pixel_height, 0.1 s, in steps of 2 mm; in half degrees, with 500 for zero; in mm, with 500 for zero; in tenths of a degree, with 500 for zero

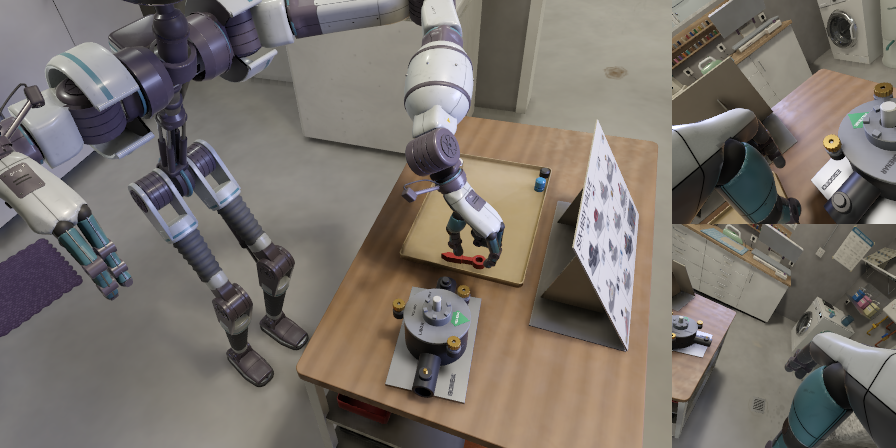R -409 501 491, 0 100 0, 77 0 -64, 119, tips 21 -14 152, 30 130 154, 6 130 155. L 197 869 762, -2 100 -1, -82 -1 57, 29, tips 21 -24 153, 22 -92 155, 8 -54 92. Base. Camera 1795, -8 69 72, 99 12 0

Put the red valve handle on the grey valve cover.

R089257647 L475249459502464499497t500497500i500504500m500500501 B500500500
